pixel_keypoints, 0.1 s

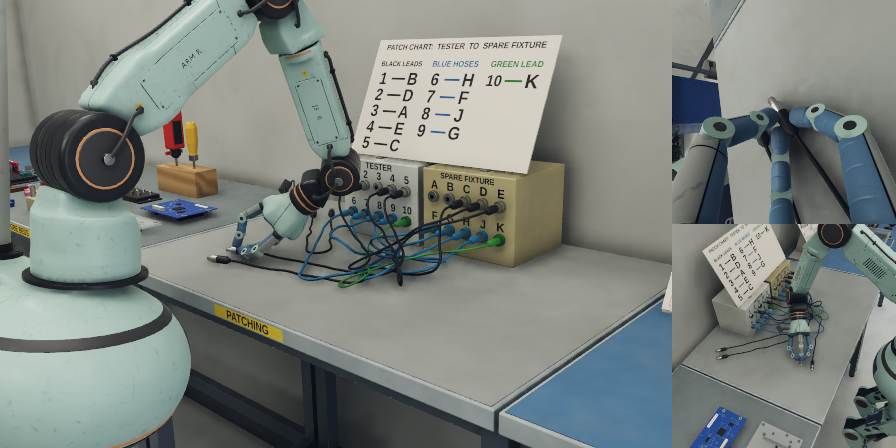R -176 47 1382, -73 57 37, 63 78 4, 10, tips 0 -15 147, 14 6 144, -9 1 142. Base. Camera 415, -4 -96 -26

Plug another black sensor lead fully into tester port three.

R452481500405530500411541500t500501500i480496490m521498486 B500500500
